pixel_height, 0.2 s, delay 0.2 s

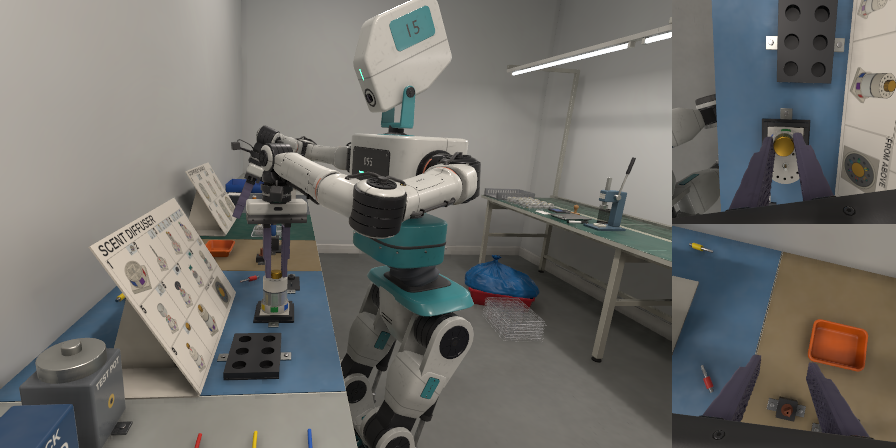R -306 271 1226, -37 93 -7, -19 0 98, 60. L -123 322 839, 0 100 -1, -96 0 -28, 25. Base. Camera 449, 1 24 97, 100 -5 0

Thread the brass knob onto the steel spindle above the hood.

R237211179500500500500 L274264129501500500475 B500500500
